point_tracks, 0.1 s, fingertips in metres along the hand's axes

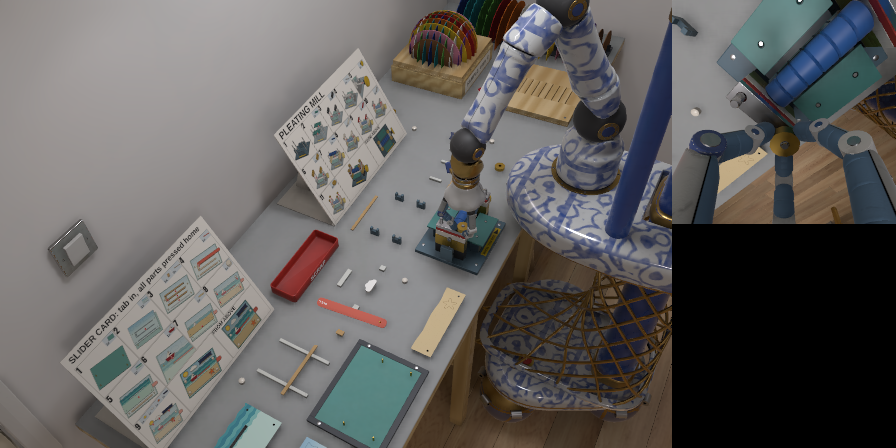R 300 6 1548, 10 68 73, 96 13 -25, 21, tips 0 -18 145, 16 9 146, -17 10 146. Base. Camera 1290, -9 -67 -73
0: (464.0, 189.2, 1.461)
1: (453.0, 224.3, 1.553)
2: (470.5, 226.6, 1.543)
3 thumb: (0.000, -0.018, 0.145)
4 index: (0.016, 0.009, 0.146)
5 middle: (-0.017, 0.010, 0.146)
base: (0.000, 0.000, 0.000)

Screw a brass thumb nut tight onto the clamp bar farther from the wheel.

0: (464.2, 189.3, 1.459)
1: (457.2, 222.7, 1.554)
2: (466.3, 227.9, 1.540)
3 thumb: (0.000, -0.005, 0.140)
4 index: (-0.002, 0.000, 0.136)
5 middle: (0.000, 0.000, 0.137)
